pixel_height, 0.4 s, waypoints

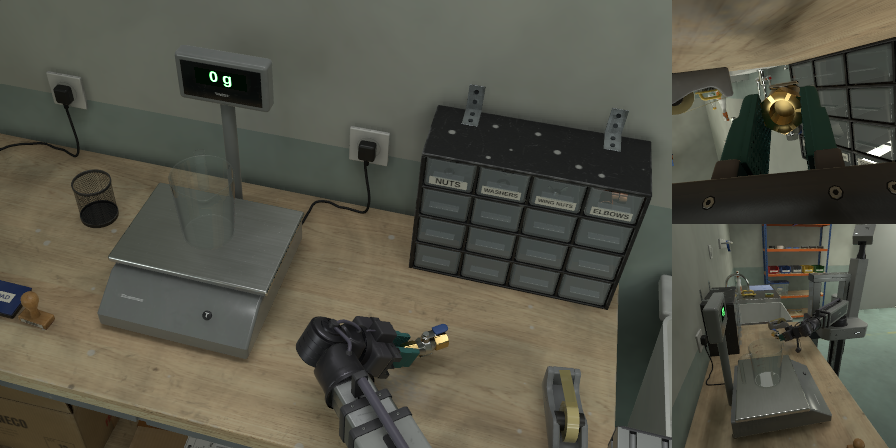R 137 1101 847, 79 52 33, -38 1 92, 26. Base. Camera 1166, 1 69 73, 100 -2 0

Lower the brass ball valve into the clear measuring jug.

R408307177501500497475 B500500500
